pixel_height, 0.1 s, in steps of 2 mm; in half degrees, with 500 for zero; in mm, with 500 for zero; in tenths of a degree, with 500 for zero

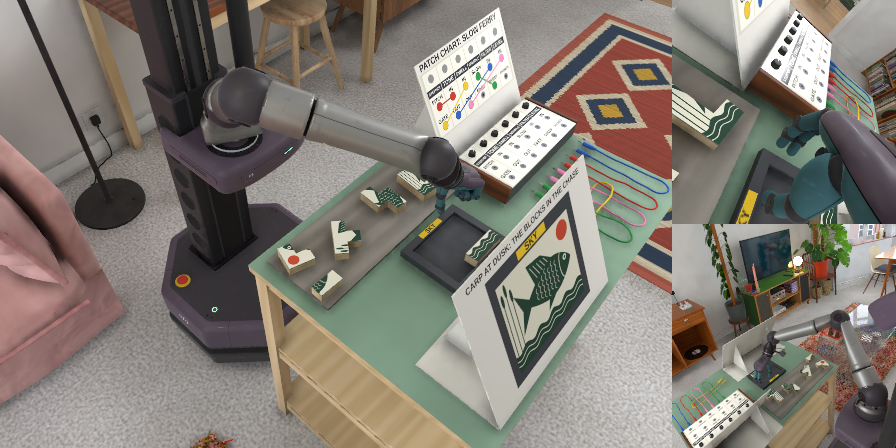R 256 908 838, 1 100 0, 73 0 69, 49, tips 15 16 124, 24 81 126, 6 79 125, -10 41 66, -22 39 59. Base. Camera 1725, 0 76 65, 100 -1 0

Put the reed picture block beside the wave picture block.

R424180406501504500493t500503500i500495500m500496500r501500500l500500500 B500500500
